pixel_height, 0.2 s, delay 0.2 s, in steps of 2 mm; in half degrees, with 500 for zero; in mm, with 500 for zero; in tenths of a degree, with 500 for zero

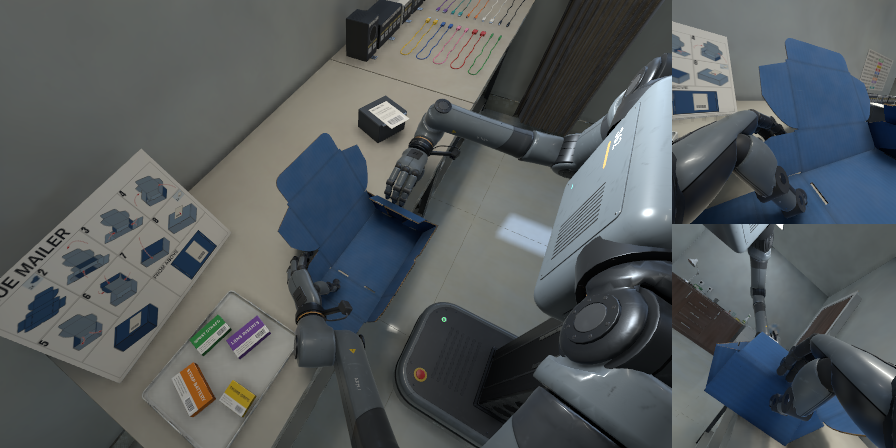R 148 688 527, -35 73 -58, -38 -68 -62, 29, tips 17 24 124, 26 69 125, 6 69 125, -15 70 121. L -64 737 348, 36 65 67, 73 26 -64, 79, tips 18 0 121, 28 -96 124, 6 -94 125, -17 -94 121. Base. Camera 1565, -3 84 55, 100 4 0

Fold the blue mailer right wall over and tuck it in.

R400198438500500500501t500500500i500501500m500501500r500500500 L323271407500499501506t494507499i500505500m500501500r500501500
